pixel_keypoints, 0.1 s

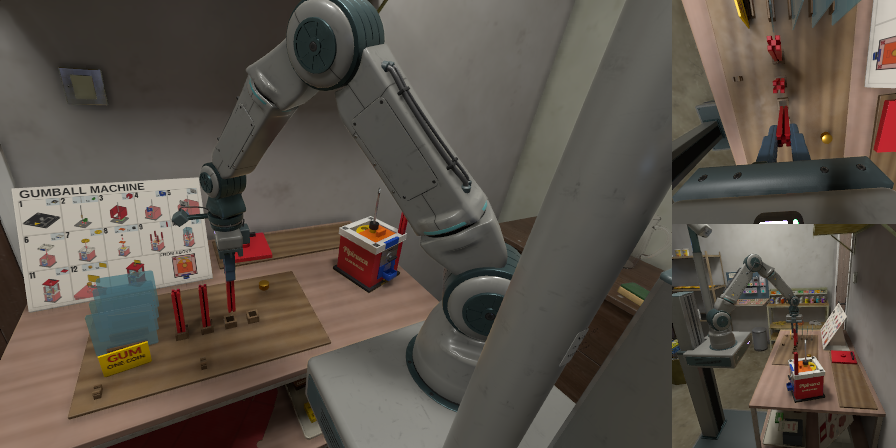R -241 109 741, -9 89 45, -41 -45 80, 16. Base. Camera 615, 9 -89 -45

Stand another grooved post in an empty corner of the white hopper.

R406473518410547526407540508 B500500500
